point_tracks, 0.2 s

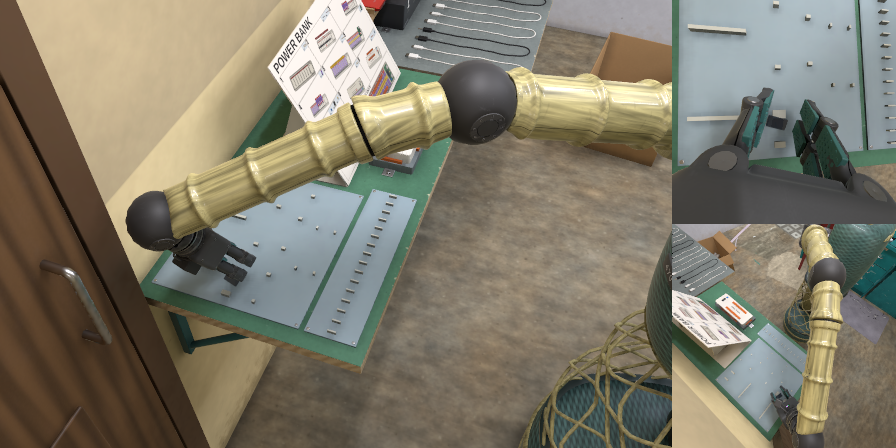R -184 64 1129, 33 30 90, 79 43 -43, 38. Camera 926, -3 -67 -74
0: (196.1, 240.6, 1.022)
1: (219.9, 251.6, 1.142)
2: (243.5, 266.4, 1.117)

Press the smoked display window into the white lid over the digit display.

0: (195.8, 245.1, 1.033)
1: (220.5, 255.1, 1.152)
2: (243.2, 270.4, 1.127)
